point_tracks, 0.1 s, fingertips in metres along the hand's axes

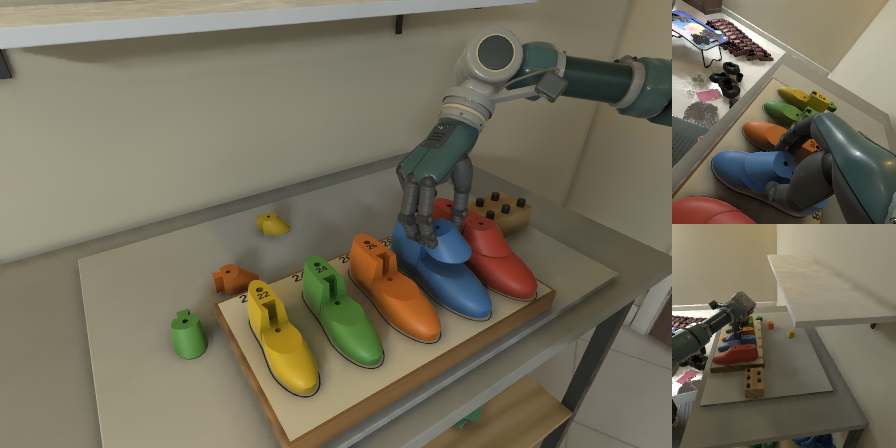R 137 9 538, 12 92 37, -83 30 -47, 37, tips 15 19 124, 24 71 126, 6 71 125, -10 42 56, -22 42 51. Base. Camera 1226, -1 -84 -54
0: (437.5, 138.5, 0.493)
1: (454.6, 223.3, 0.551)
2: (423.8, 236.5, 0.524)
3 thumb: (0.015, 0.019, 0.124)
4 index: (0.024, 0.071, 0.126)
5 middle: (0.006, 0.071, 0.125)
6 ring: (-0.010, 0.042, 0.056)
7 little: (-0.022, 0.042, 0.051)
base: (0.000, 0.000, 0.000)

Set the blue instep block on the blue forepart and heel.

0: (440.5, 138.3, 0.497)
1: (449.7, 226.2, 0.549)
2: (427.1, 234.4, 0.528)
3 thumb: (0.016, 0.043, 0.119)
4 index: (0.022, 0.059, 0.123)
5 middle: (0.006, 0.060, 0.122)
6 ring: (-0.010, 0.042, 0.057)
7 little: (-0.021, 0.042, 0.051)
